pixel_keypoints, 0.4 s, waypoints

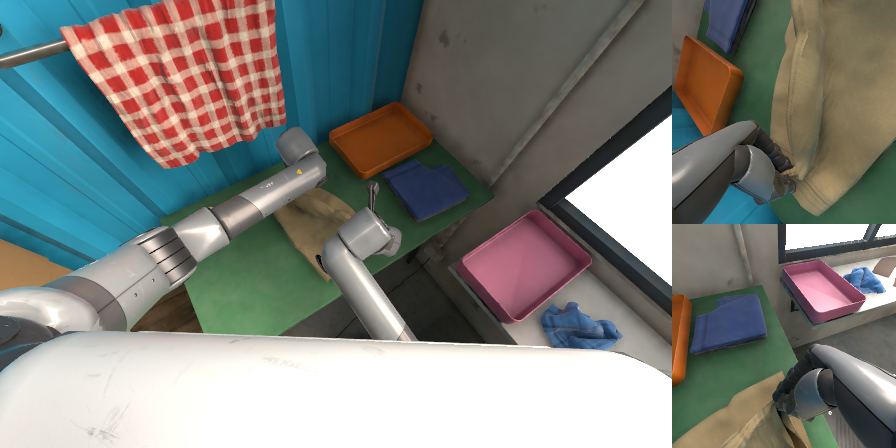R 90 21 715, -32 -6 95, 90 31 32, 0, tips 14 43 123, 24 47 124, 6 50 126, -13 48 120. L -138 -111 832, -66 28 70, -70 12 -71, 0, tips 16 -34 125, 24 -50 125, 6 -50 126, -13 -48 120. Base. Head 2 62. Camera 740, 0 -47 -88

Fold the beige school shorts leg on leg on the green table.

R560518504532509503538513503t507532483i499482491m500488493r500500500 L477417501451442505454442498t505463483i498520490m500512493r500499500 B500500500 E499499
